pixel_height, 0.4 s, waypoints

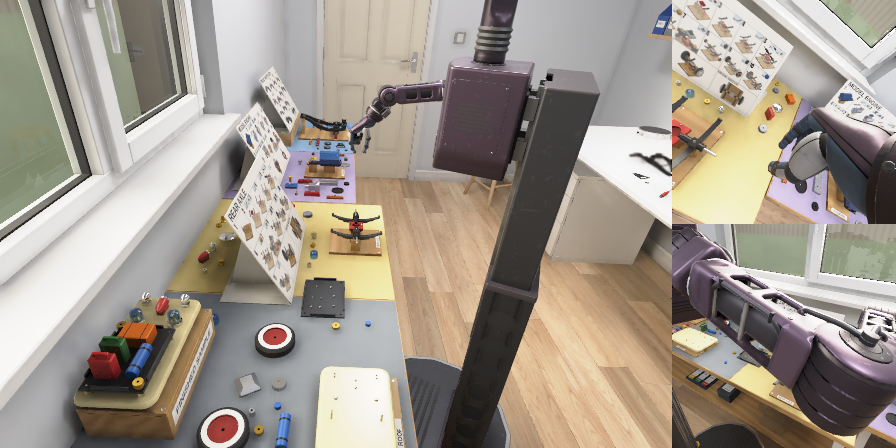R 95 475 1324, 7 99 -12, -99 8 8, 11, tips 13 23 104, 13 56 105, 5 36 62, -8 34 55, -18 33 50. Base. Camera 734, 2 50 86, 100 -3 0

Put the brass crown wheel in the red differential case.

R359149258500500500501t501500501i500500500m500500499r500500500l500500500 B494432603
